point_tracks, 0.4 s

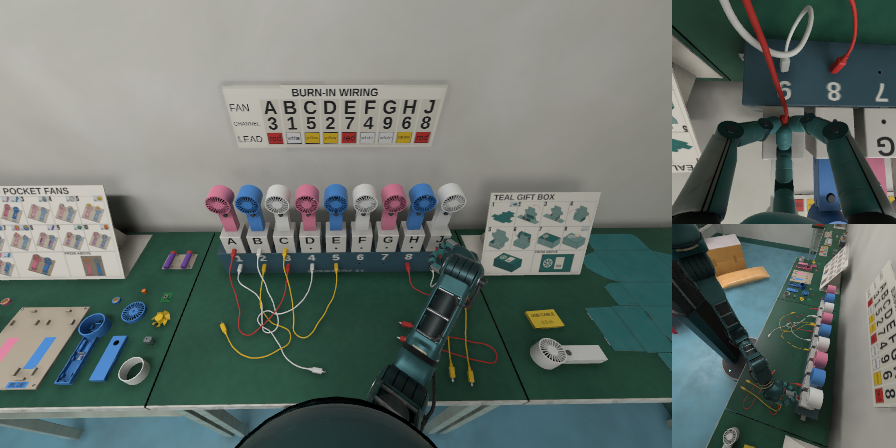R 302 79 787, -6 -22 97, -89 -44 -15, 0, tips 0 -12 151, 11 7 150, 0 0 144. Base. Head 0 46. Camera 757, 0 -70 -71
0: (460.9, 266.1, 0.670)
1: (442.7, 252.1, 0.788)
2: (436.9, 249.1, 0.785)
3: (0.000, -0.012, 0.151)
4: (0.011, 0.007, 0.150)
5: (0.000, 0.000, 0.144)
base: (0.000, 0.000, 0.000)
head: (0.001, 0.798)

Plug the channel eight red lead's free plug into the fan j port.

0: (464.0, 274.5, 0.655)
1: (446.1, 259.5, 0.774)
2: (437.8, 255.3, 0.769)
3: (0.000, 0.008, 0.139)
4: (-0.013, -0.008, 0.133)
5: (0.010, -0.006, 0.136)
